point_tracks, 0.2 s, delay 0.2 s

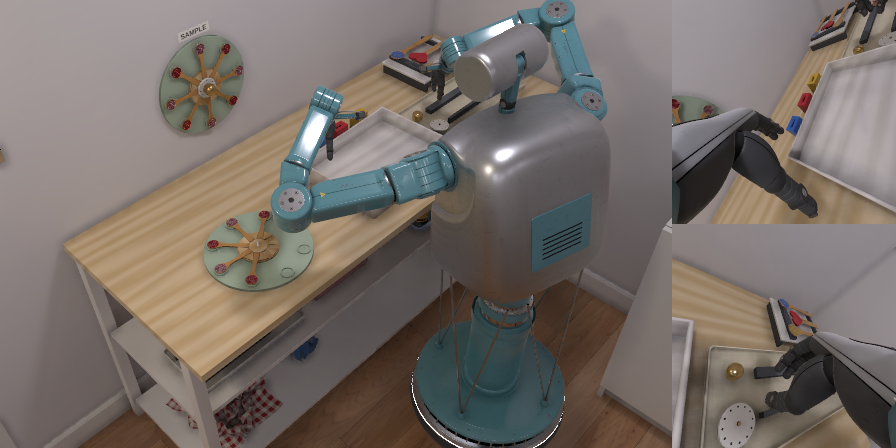R 311 -402 2178, 2 73 69, -5 -69 73, 31, tips 15 24 124, 24 69 125, 6 70 125. L -30 -216 1907, 2 73 68, 25 66 -71, 96, tips 15 12 123, 21 -106 124, 4 -106 125. Base. Camera 2120, -2 -73 -68
0: (440.7, 55.6, 2.096)
1: (438.7, 95.3, 2.159)
2: (436.2, 86.0, 2.197)
3: (0.015, 0.024, 0.124)
4: (0.024, 0.069, 0.125)
5: (0.006, 0.070, 0.125)
10: (322.1, 103.8, 1.825)
11: (329.0, 154.8, 1.866)
12: (318.7, 129.5, 1.948)
13: (0.015, 0.012, 0.123)
14: (0.021, -0.106, 0.124)
15: (0.004, -0.106, 0.125)
base: (0.000, 0.000, 0.000)

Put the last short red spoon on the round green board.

0: (461.4, 46.3, 2.161)
1: (456.1, 85.0, 2.226)
2: (459.0, 76.5, 2.261)
3: (0.015, 0.023, 0.124)
4: (0.024, 0.070, 0.125)
10: (322.2, 103.8, 1.825)
11: (329.0, 154.7, 1.866)
12: (318.7, 129.5, 1.948)
